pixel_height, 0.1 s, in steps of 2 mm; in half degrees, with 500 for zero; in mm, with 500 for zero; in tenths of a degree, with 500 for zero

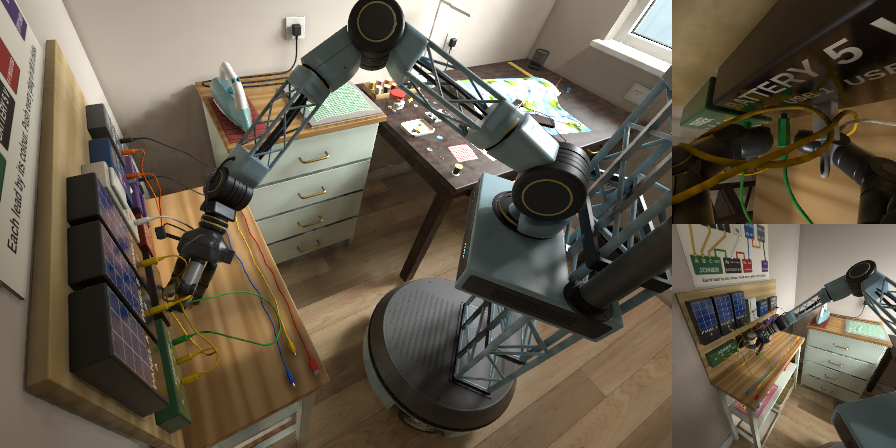R -264 662 317, -27 48 -83, -30 78 55, 18, tips 0 -22 158, 30 124 157, 0 19 160, -30 123 158. Base. Camera 1519, 8 75 66, 99 -10 0

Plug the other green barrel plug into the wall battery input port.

R177309428499500499491t500505500i500500500m500495500r500501499 B500500500
